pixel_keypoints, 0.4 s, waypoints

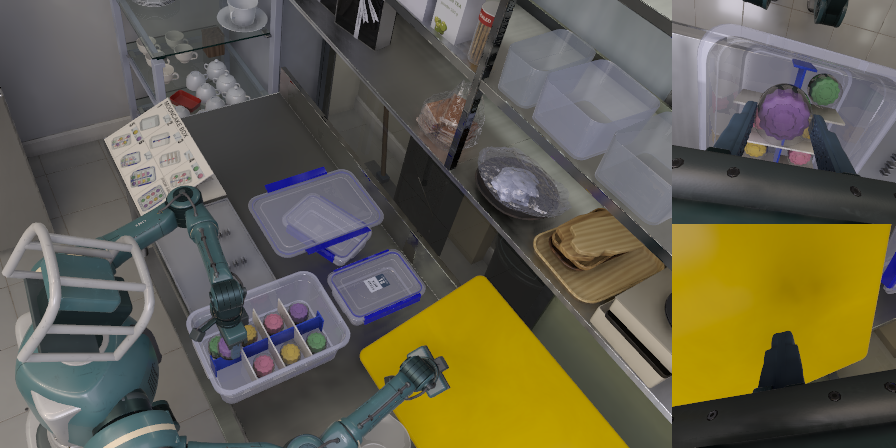R 250 360 1521, 36 17 91, -45 -83 34, 0. L -257 289 1491, -10 64 76, -50 -69 52, 56. Base. Camera 1508, 11 -64 -76

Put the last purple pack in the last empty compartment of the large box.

R588718500601721500597710500 L397669515393688512404723515 B500500500
